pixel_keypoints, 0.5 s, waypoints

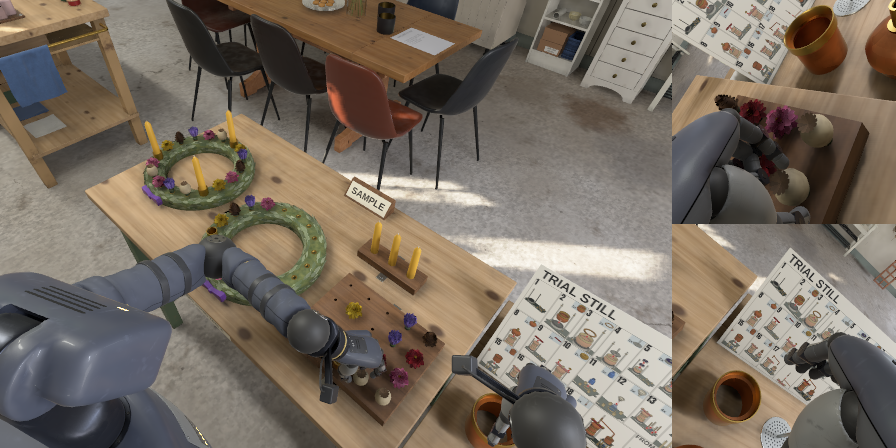R 272 285 641, -4 68 73, 65 -54 53, 96, tips 15 -12 123, 21 106 124, 4 106 125, -13 107 122, -28 104 102. L 52 313 851, -4 68 74, -98 11 -15, 23, tips 15 -20 124, 15 -74 125, 6 -44 74, -10 -40 66, -21 -39 59. Base. Camera 869, 4 -68 -73

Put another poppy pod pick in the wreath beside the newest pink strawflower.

R705724501656818500688731500 L529686502516727502533723501t500499500i499501500m500500500r500500501l500500500 B499500500
